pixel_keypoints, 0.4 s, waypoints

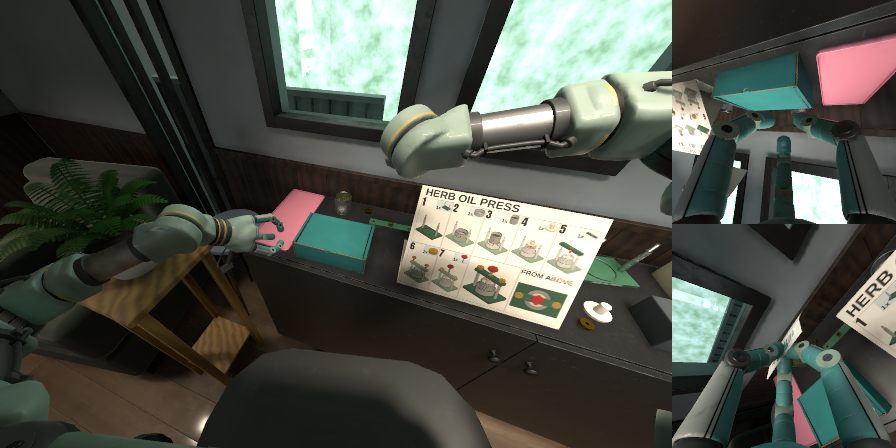R 167 -164 530, 24 -23 94, -13 96 27, 0, tips 0 -7 146, 6 4 145, -6 4 145. L -165 33 618, 54 10 84, -84 10 53, 26, tips 0 21 147, 18 -10 147, -18 -11 147. Base. Head 6 43. Camera 608, 0 -73 -69

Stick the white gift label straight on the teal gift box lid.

R525440585533429566532440566t500511494i489492492m511492493 L442507586467519565478518575t500500500i500500500m500500500 B500500500
